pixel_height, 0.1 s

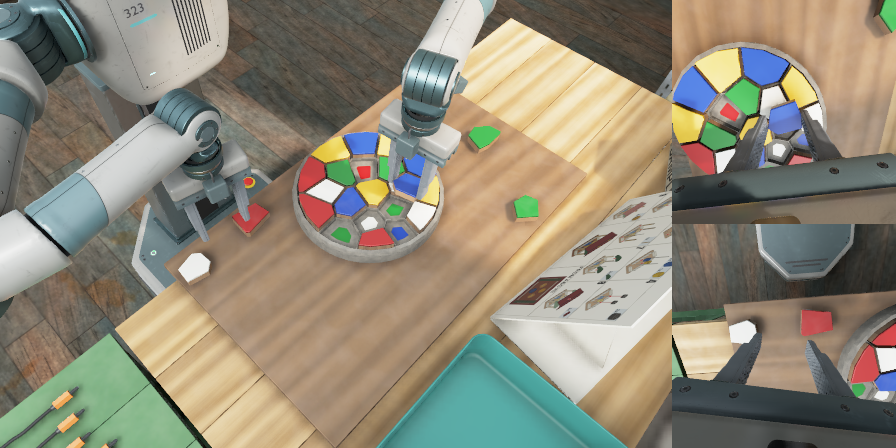R -201 777 496, 1 100 0, 84 0 54, 70. L 135 778 585, -1 100 1, 80 1 -61, 53. Base. Camera 879, 0 84 54, 100 0 0

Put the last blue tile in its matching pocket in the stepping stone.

R196245088500477501500 L401208096499545500490 B500500500
